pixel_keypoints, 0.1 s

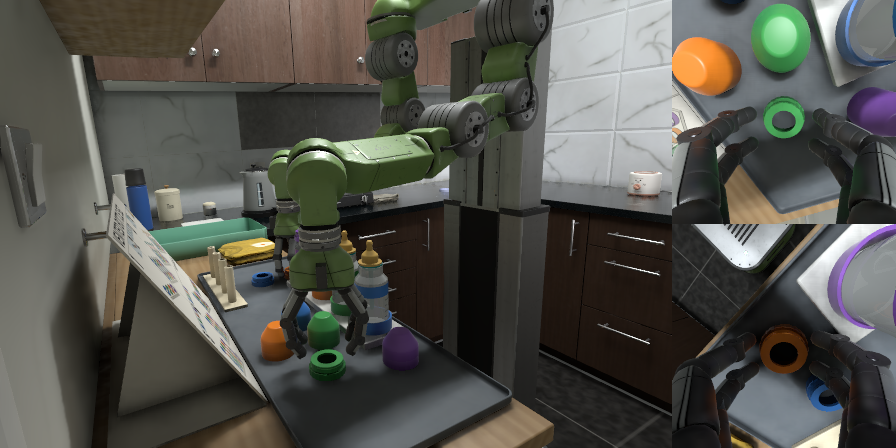R -109 112 1011, 5 97 22, -23 23 -94, 56, tips 18 -36 147, 18 36 147, -18 37 147, -18 -36 147. L -15 176 590, 5 97 22, 100 -5 2, 57, tips 18 37 146, 18 -36 146, -18 -36 147, -18 36 147. Base. Camera 354, -5 -97 -22

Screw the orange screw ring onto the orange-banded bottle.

R454501502461562494454574510t500511500i500490500m500490500r500511500 L485560500516670500463675500t500501500i500500500m500501500r500500500 B500500500
